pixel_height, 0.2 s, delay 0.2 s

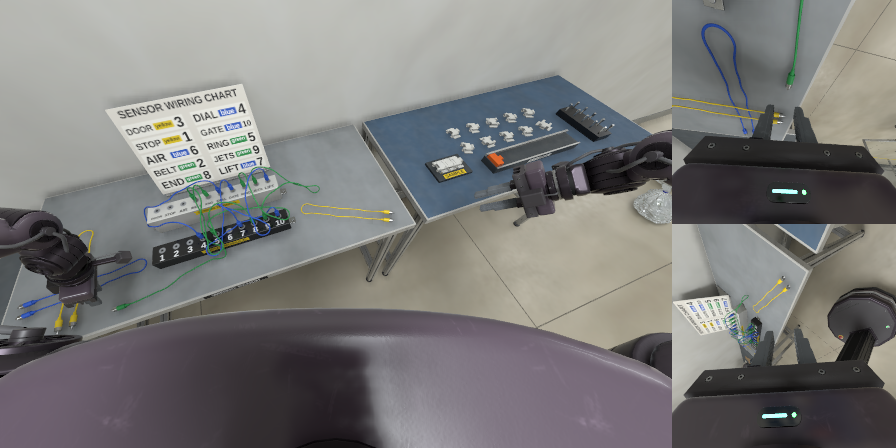R 367 456 326, -65 73 22, 54 64 -55, 28. L -631 603 128, -37 91 -19, 46 0 -89, 28. Base. Head 0 60. Camera 706, 0 87 49, 100 0 0

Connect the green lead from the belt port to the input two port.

R483200250500500500500 L097295096499500500500 B500500500 E499500
